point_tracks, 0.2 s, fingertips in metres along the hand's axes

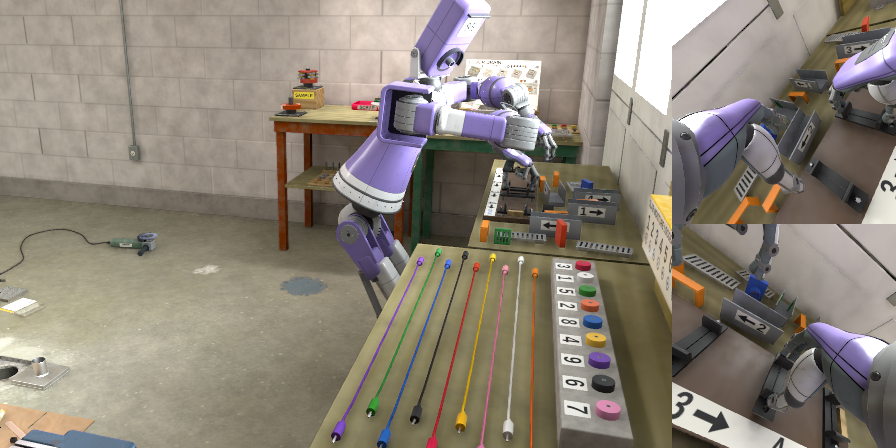R 601 -127 2148, 1 95 32, 96 8 -28, 64, tips 14 8 124, 24 87 125, 6 87 125, -10 44 55. L 687 -236 2245, 0 95 31, -70 -22 68, 83, tips 15 2 124, 24 -96 125, 7 -96 125, -10 -40 66. Base. Camera 1499, 0 -95 -31
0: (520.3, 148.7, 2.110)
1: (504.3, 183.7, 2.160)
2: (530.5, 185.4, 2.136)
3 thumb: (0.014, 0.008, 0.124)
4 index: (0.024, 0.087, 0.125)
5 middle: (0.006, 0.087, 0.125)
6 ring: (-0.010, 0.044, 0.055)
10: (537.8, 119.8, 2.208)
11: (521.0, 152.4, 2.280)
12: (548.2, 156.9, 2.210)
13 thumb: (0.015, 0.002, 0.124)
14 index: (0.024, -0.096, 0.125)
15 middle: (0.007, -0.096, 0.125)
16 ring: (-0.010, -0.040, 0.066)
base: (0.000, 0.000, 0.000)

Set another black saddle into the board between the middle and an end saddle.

0: (520.0, 152.1, 2.113)
1: (506.3, 187.0, 2.161)
2: (527.9, 188.5, 2.142)
3 thumb: (0.016, 0.030, 0.122)
4 index: (0.022, 0.076, 0.125)
5 middle: (0.006, 0.076, 0.123)
10: (537.7, 119.7, 2.208)
11: (520.9, 152.4, 2.280)
12: (548.2, 156.9, 2.210)
13 thumb: (0.015, 0.003, 0.124)
15 middle: (0.006, -0.096, 0.125)
16 ring: (-0.010, -0.040, 0.065)
